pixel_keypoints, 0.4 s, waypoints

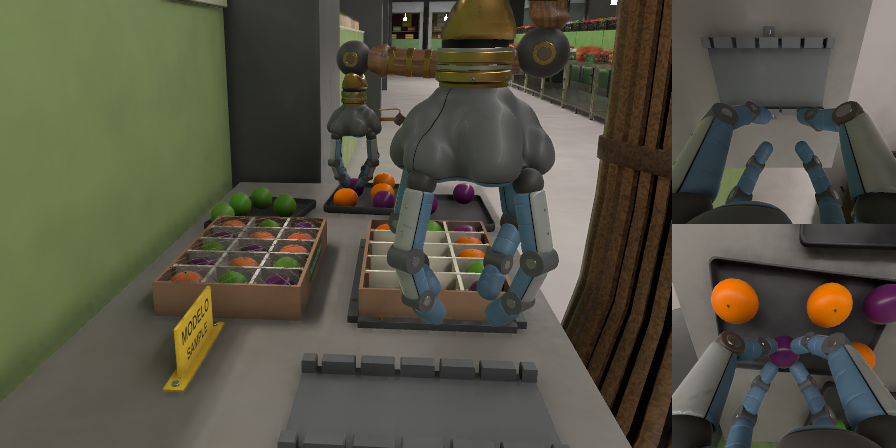R 44 -111 1525, 1 96 28, -75 19 -63, 32, tips 0 -26 178, 26 0 178, 0 25 178, -26 0 178. L 112 61 554, 1 96 28, 77 -19 61, 55, tips 0 37 179, 37 0 179, 0 -37 178, -37 0 179. Camera 1195, 0 -96 -28

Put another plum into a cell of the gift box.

R517348497522422494511424501t500505498i493500497m500493497r507500497 L631401500652584502595619497t500500500i500500500m500500500r500500500
